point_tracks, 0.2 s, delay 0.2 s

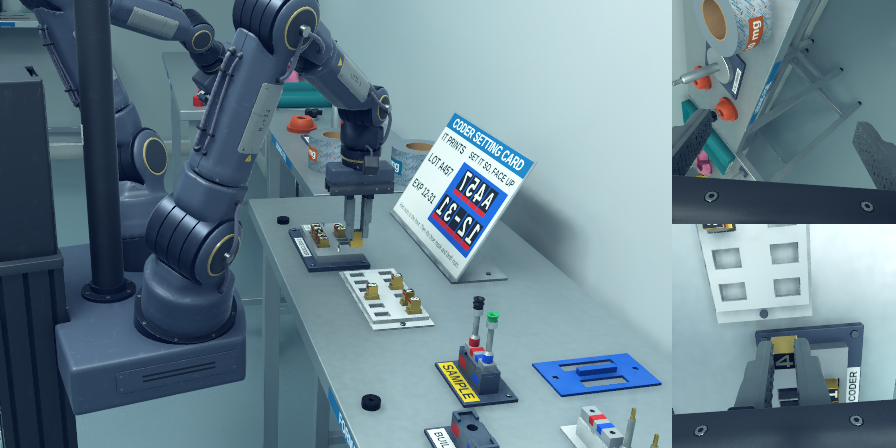R 37 12 1444, -4 94 35, -97 5 -24, 15. L -214 -279 1812, 31 45 84, -65 75 -17, 110. Base. Camera 602, 4 -93 -36
0: (359.4, 163.6, 1.402)
1: (365.6, 229.1, 1.448)
2: (346.2, 230.1, 1.439)
10: (214.1, 62.2, 1.712)
11: (217.8, 117.3, 1.801)
12: (257.2, 74.6, 1.823)
base: (0.000, 0.000, 0.000)

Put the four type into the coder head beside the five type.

0: (348.4, 154.6, 1.476)
1: (352.8, 217.1, 1.522)
2: (338.0, 217.8, 1.515)
10: (214.2, 62.3, 1.712)
11: (217.9, 117.4, 1.802)
12: (257.3, 74.7, 1.823)
